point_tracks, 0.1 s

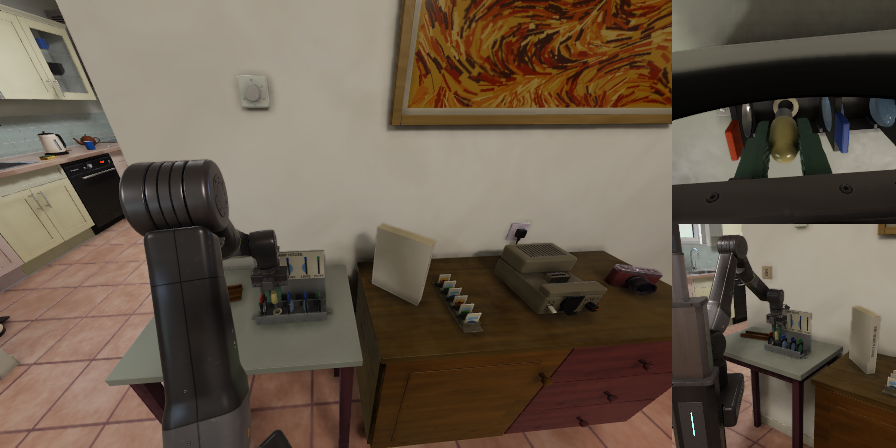R -212 254 772, 0 88 47, 100 -4 7, 23. Base. Camera 679, 0 -88 -47
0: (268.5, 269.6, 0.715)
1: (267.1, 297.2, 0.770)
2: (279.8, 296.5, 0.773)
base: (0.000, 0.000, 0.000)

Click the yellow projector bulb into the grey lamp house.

0: (269.2, 272.4, 0.719)
1: (269.2, 299.5, 0.775)
2: (279.0, 299.0, 0.777)
